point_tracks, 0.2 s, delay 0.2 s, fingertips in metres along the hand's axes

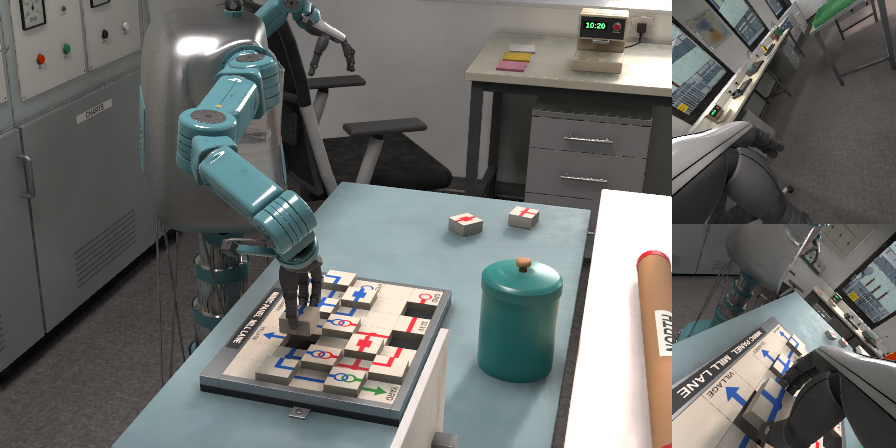R -55 136 1503, -1 92 39, 29 -37 88, 44, tips 16 16 124, 21 74 125, 4 75 125. L -12 -405 2523, -1 92 39, -88 18 -44, 96, tips 15 12 123, 21 -106 124, 4 -106 125. Base. Camera 789, 1 -92 -39
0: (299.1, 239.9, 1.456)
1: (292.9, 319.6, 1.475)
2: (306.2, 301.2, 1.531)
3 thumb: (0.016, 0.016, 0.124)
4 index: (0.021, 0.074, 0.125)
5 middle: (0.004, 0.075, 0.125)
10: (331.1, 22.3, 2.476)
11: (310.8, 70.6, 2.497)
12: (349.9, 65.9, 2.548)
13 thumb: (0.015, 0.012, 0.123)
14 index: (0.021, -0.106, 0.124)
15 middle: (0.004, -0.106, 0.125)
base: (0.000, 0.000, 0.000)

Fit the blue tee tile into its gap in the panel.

0: (300.7, 253.7, 1.464)
1: (296.1, 330.4, 1.490)
2: (306.4, 315.7, 1.533)
3 thumb: (0.018, 0.050, 0.114)
4 index: (0.020, 0.051, 0.119)
5 middle: (0.005, 0.062, 0.121)
10: (331.0, 22.4, 2.476)
11: (310.8, 70.6, 2.497)
12: (349.9, 66.0, 2.548)
